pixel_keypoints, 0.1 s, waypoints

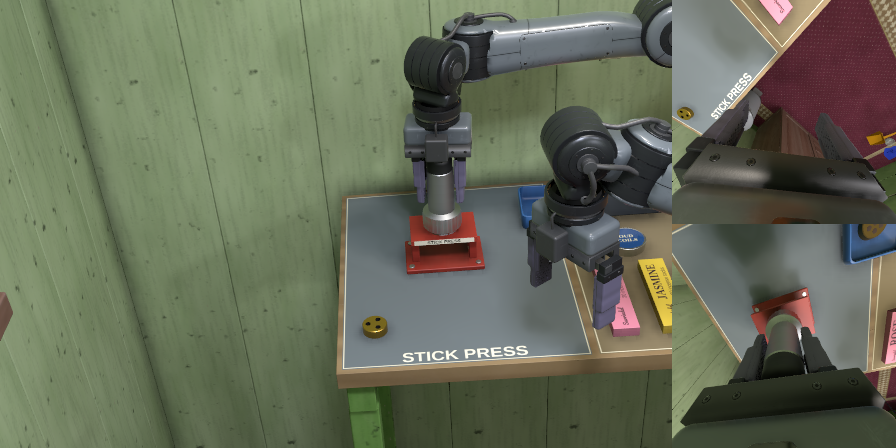R 157 -49 1445, 10 82 56, 98 0 -18, 47. L 285 85 1164, 10 82 57, 55 43 -72, 94. Base. Camera 916, -10 -82 -57

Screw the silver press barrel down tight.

R600345500585461487621439513 L736482501768638500701570501 B500500500
